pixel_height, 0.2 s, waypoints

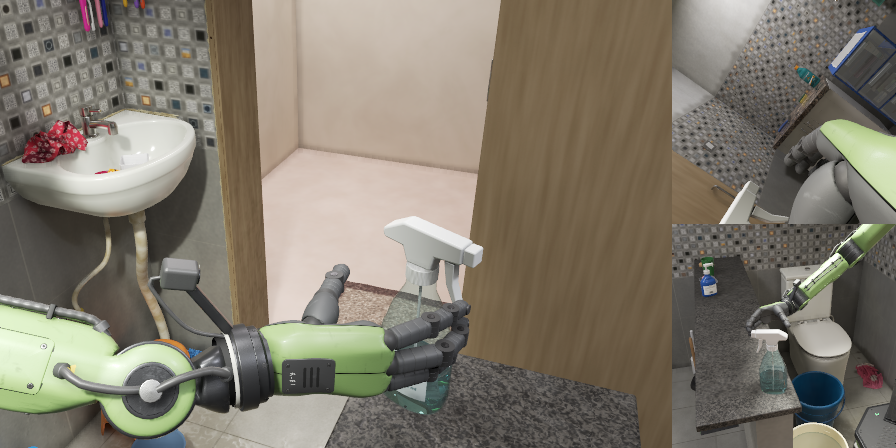R 57 313 447, 52 3 85, 85 2 -53, 96, tips 15 -12 123, 22 105 124, 4 106 126, -13 106 122. Camera 506, 0 48 88, 100 -1 0

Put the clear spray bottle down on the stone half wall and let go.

R386289202500496501500t500500500i500500500m500500500r500500500
